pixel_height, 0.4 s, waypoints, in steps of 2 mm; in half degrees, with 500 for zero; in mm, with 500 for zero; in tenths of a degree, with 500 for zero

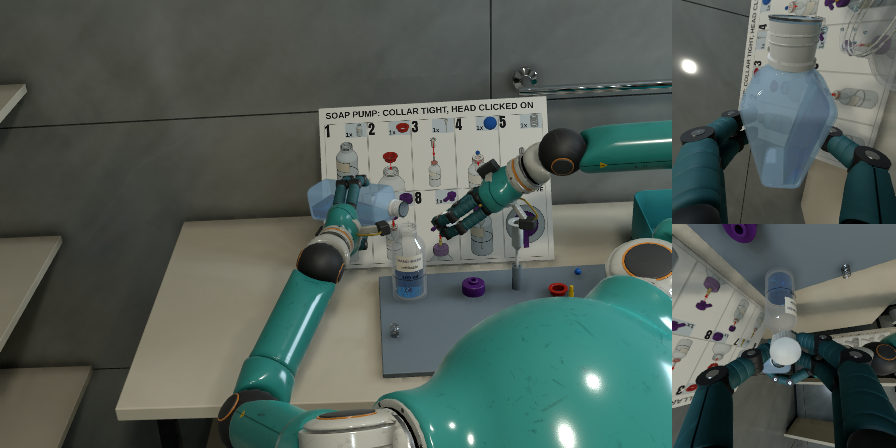R 125 794 1451, -72 61 32, -40 1 -91, 22, tips 0 -20 145, 12 21 146, -12 18 146. L -15 804 1548, 29 5 96, 12 99 -9, 55, tips 0 38 145, 12 -35 146, -12 -35 146. Base. Camera 1768, -4 48 88, 100 7 0

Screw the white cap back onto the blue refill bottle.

R446218487500500500485t500528487i500473488m500480492 L361202482500500500485t500460486i500532490m500530491 B500500500
